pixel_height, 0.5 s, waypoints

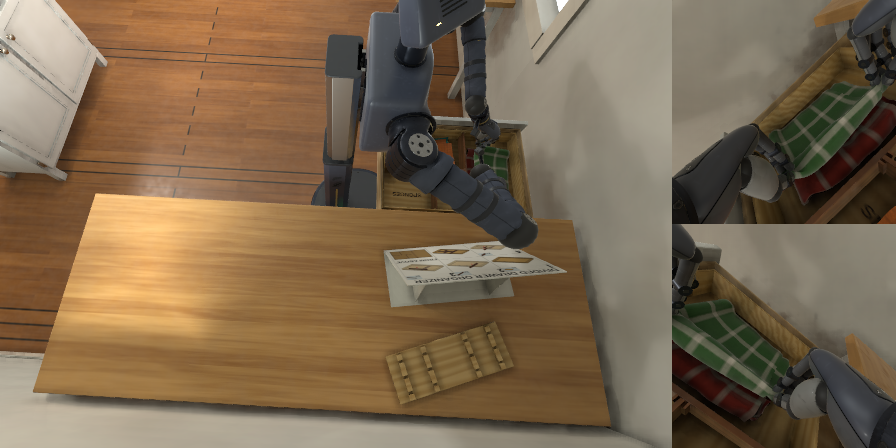R 613 1118 498, 4 100 4, 100 -4 3, 0, tips 14 39 125, 22 51 126, 4 50 125, -12 47 122, -28 49 109. L 623 1117 704, 3 100 -4, -97 4 25, 0, tips 14 -36 123, 20 -49 125, 4 -51 124, -13 -47 122, -27 -49 109. Base. Camera 1202, 1 95 30, 100 -1 0

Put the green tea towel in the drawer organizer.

R478193054500500506500t502519493i498488495m501498499r500500500l500500500 L474148055501500506500t502487495i499509496m500502499l500500500 B500500500
